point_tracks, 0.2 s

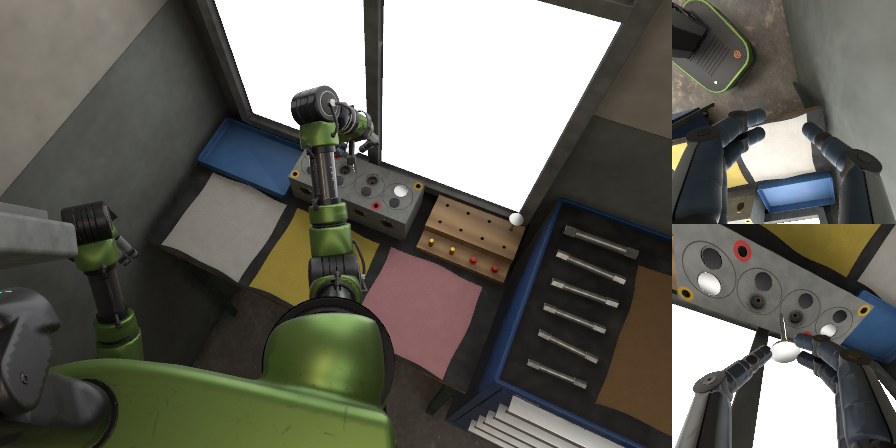R 41 -179 1228, 5 25 97, -100 6 4, 25, tips 0 -22 145, 12 19 146, -12 21 147. L -485 52 1166, 7 44 90, -69 -63 36, 40, tips 0 29 146, 12 -28 147, -12 -28 147. Base. Camera 1247, -7 -44 -90
0: (351.4, 126.2, 1.112)
1: (361.7, 147.2, 1.228)
2: (342.9, 148.4, 1.229)
3: (0.000, -0.022, 0.145)
4: (0.012, 0.019, 0.146)
5: (-0.012, 0.021, 0.147)
10: (94.3, 222.9, 1.058)
11: (113.2, 237.5, 1.177)
12: (127.5, 254.6, 1.155)
13: (0.000, 0.029, 0.146)
14: (0.012, -0.028, 0.147)
15: (-0.012, -0.028, 0.147)
base: (0.000, 0.000, 0.000)

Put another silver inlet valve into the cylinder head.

0: (340.6, 122.4, 1.119)
1: (348.7, 143.8, 1.234)
2: (336.1, 144.8, 1.235)
3: (0.000, -0.010, 0.141)
4: (0.012, 0.010, 0.143)
5: (-0.012, 0.009, 0.143)
10: (94.3, 222.8, 1.058)
11: (113.3, 237.6, 1.176)
12: (127.6, 254.6, 1.155)
